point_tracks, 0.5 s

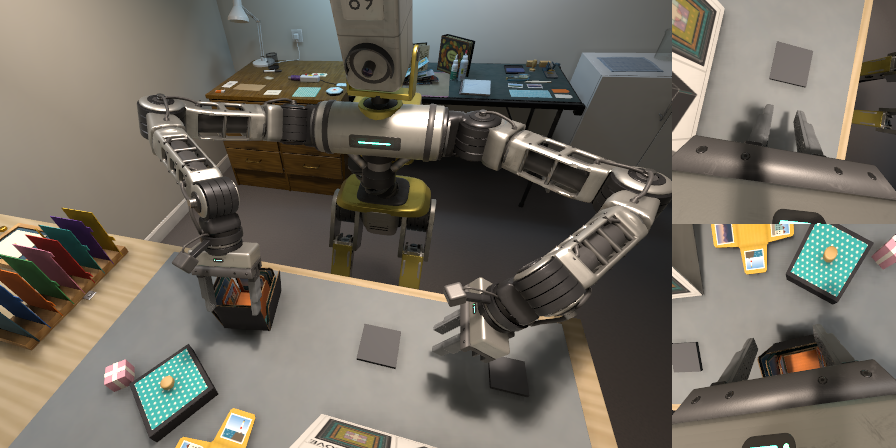R -191 151 603, 2 93 37, -99 -4 15, 79. L 184 199 563, -42 57 71, 27 -66 70, 30. Base. Camera 634, -7 -73 -68
0: (222.9, 245.9, 0.559)
1: (257.5, 306.2, 0.595)
2: (207.8, 302.2, 0.610)
10: (493.5, 311.3, 0.478)
11: (441.3, 324.7, 0.581)
12: (440.1, 350.9, 0.546)
base: (0.000, 0.000, 0.000)

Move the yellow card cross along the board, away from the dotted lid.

0: (212.7, 304.3, 0.481)
1: (253.1, 367.6, 0.522)
2: (198.4, 357.8, 0.542)
10: (493.7, 311.5, 0.478)
11: (441.4, 324.7, 0.581)
12: (440.1, 351.0, 0.546)
